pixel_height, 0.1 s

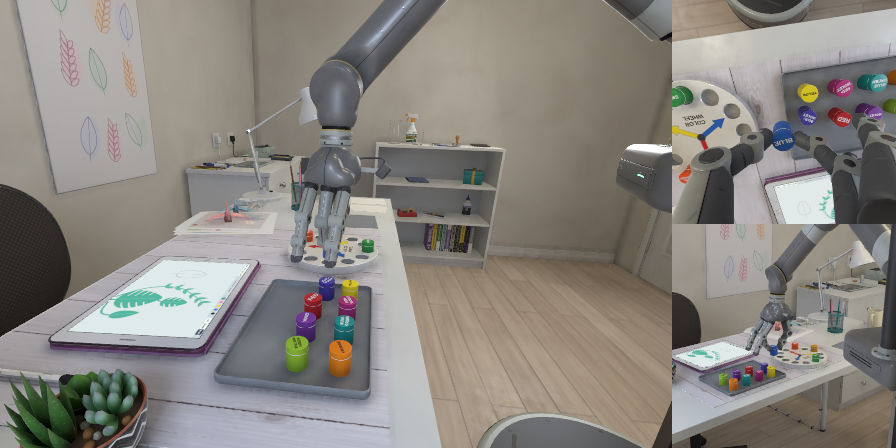R -2 217 600, -2 100 -5, -30 -5 -95, 24, tips 0 -26 175, 30 97 176, 0 22 177, -30 96 176. Base. Camera 323, 1 30 96, 100 -3 0

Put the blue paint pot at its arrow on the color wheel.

R340232104500506500485t500512496i500499500m500481493r500499500
